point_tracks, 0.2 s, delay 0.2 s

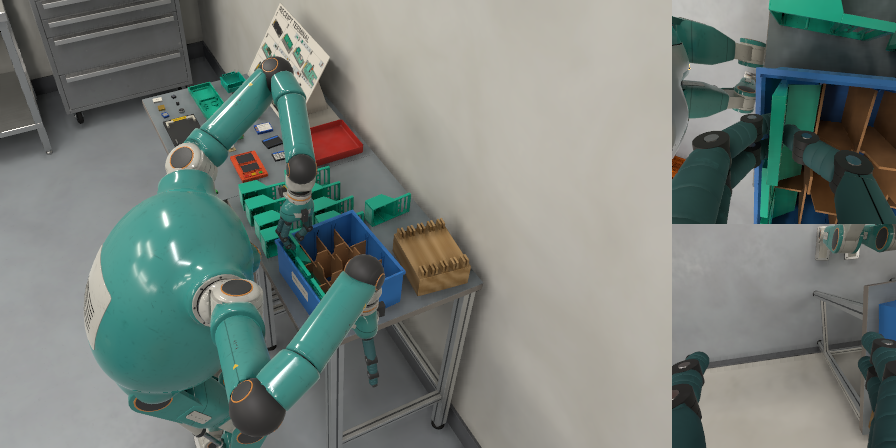R 49 258 1394, -1 71 70, -34 -66 67, 126, tips 0 -75 146, 12 74 147, -12 74 147. L -109 45 1773, -12 75 65, 84 -27 46, 0, tips 0 5 145, 12 -7 146, -12 -8 145. Base. Camera 2201, 0 -72 -70
0: (361.1, 312.5, 1.310)
1: (372.3, 378.0, 1.345)
2: (346.3, 322.0, 1.443)
3: (0.000, -0.075, 0.146)
4: (0.012, 0.074, 0.147)
5: (-0.012, 0.074, 0.147)
10: (296.8, 205.2, 1.695)
11: (296.3, 239.4, 1.778)
12: (289.6, 241.6, 1.769)
13: (0.000, 0.005, 0.145)
14: (0.012, -0.007, 0.146)
15: (-0.012, -0.008, 0.145)
base: (0.000, 0.000, 0.000)

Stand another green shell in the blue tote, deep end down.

0: (361.0, 312.5, 1.311)
1: (372.2, 378.0, 1.346)
2: (346.3, 321.9, 1.443)
10: (297.1, 212.2, 1.712)
11: (296.7, 245.8, 1.795)
12: (290.0, 248.0, 1.785)
13: (0.000, 0.000, 0.143)
14: (0.012, -0.004, 0.145)
15: (-0.012, -0.005, 0.144)
